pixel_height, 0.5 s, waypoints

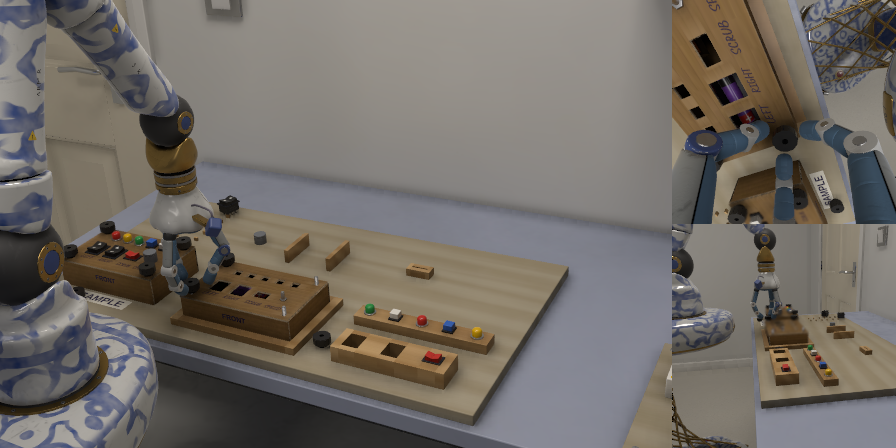R -265 675 1231, 0 100 0, -99 0 -17, 34, tips 0 -25 146, 22 13 146, -22 13 146. Base. Camera 766, -3 44 90, 100 7 0

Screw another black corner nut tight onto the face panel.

R190280086501418500499t500500500i500501500m500500500 B500500500
